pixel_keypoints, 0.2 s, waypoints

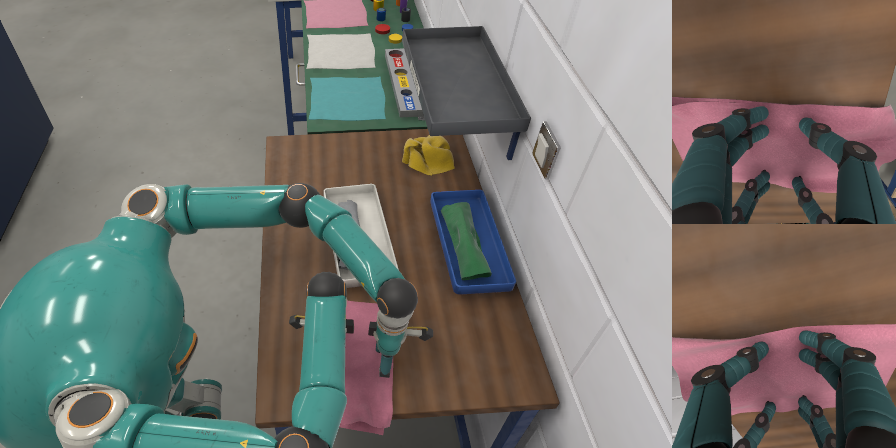R -4 279 1138, 6 67 74, 10 -74 66, 33, tips 0 -26 145, 12 25 146, -12 24 147. L 103 287 1129, -3 65 76, -12 75 -65, 33, tips 0 26 145, 12 -25 147, -12 -25 147. Base. Camera 1045, -1 -68 -74

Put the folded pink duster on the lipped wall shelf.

R494649501496708503499678499t500504499i500497500m500496499 L553657502546715504547685500t500496499i500503499m500504499 B500500500
